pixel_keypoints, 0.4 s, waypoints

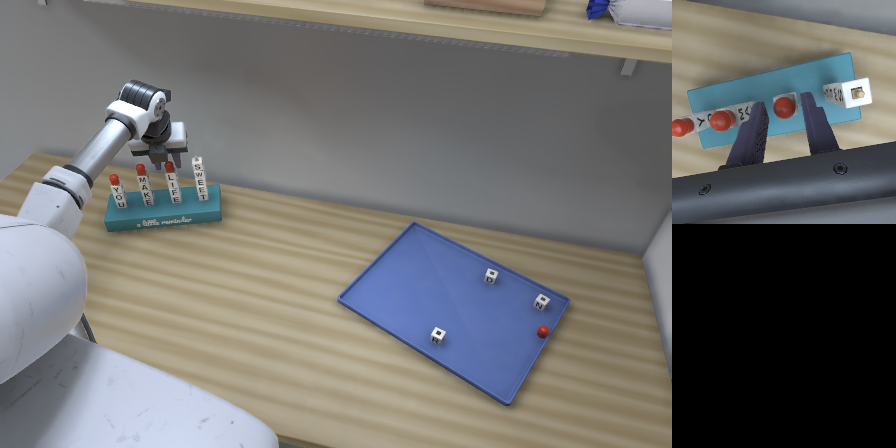R -373 -136 1191, -8 40 91, 99 -10 13, 32. Base. Camera 867, 2 -73 -68

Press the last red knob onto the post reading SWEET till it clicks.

R335351467334399470358396470 B500500500
